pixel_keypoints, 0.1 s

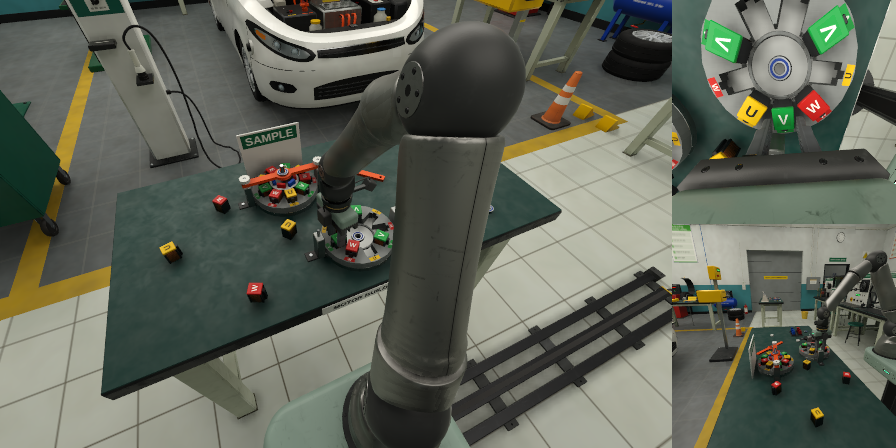R 1 32 768, -1 66 75, 55 63 -55, 34. Camera 671, 0 -66 -76

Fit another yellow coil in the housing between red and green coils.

R498450458
